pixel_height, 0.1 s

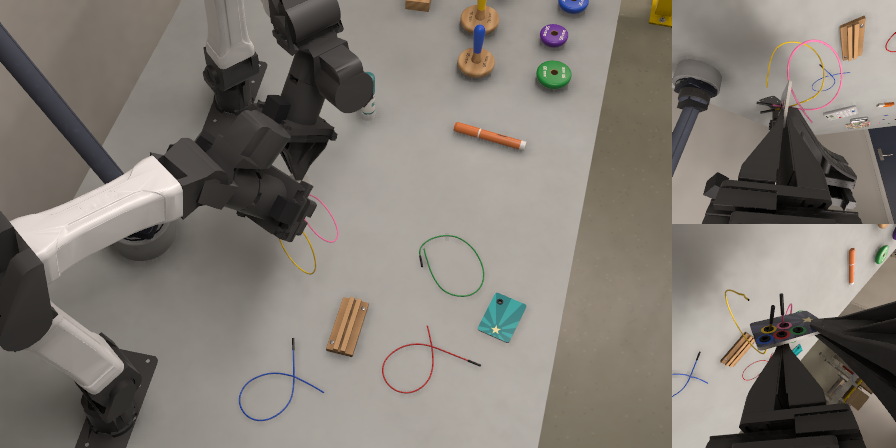R -109 1108 813, 53 79 29, 50 -57 65, 0. L -93 1091 847, -36 82 -44, 61 -15 -78, 2. Camera 1278, -3 82 57, 100 4 0

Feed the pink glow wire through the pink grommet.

R287197170500500500500 L299171187500500500498
